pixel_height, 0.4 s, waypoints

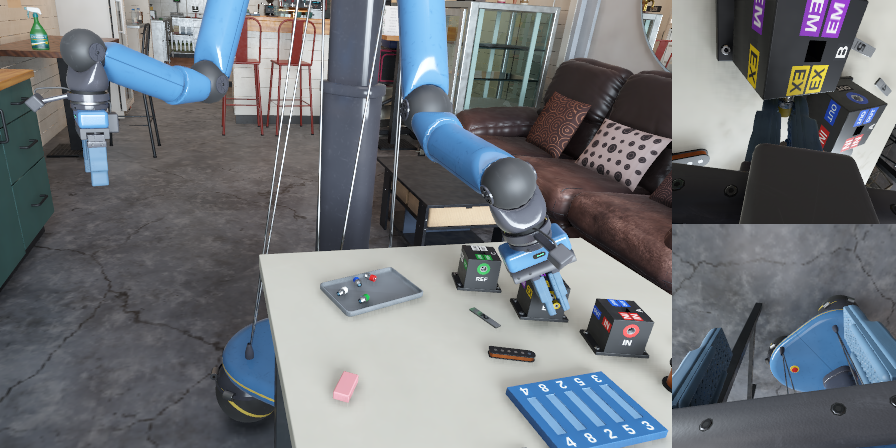R -449 315 925, -1 100 -5, -51 4 86, 94. L 374 409 678, 50 87 -2, 86 -50 -3, 11. Base. Camera 463, 2 40 92, 100 -6 0

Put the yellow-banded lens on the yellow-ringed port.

R095171148 L552299053500500500496 B500500500
